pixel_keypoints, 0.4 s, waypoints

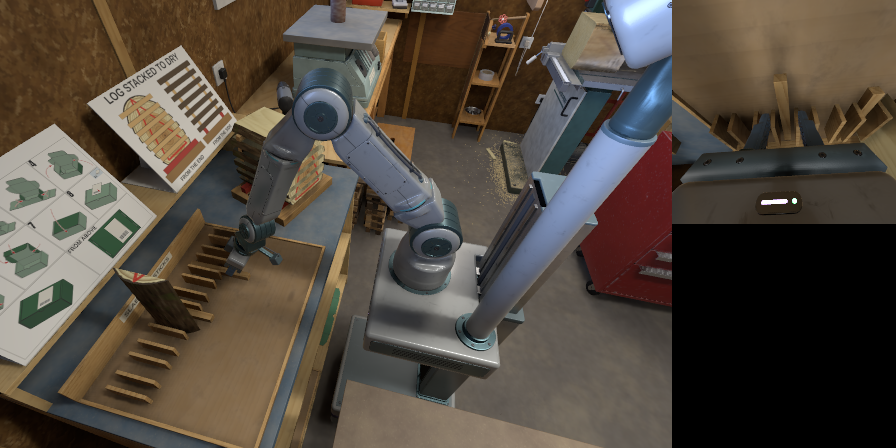R -297 120 944, -48 51 71, -24 71 -67, 40. Base. Camera 844, 2 -68 -73

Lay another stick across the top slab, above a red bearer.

R405540533 B500500500
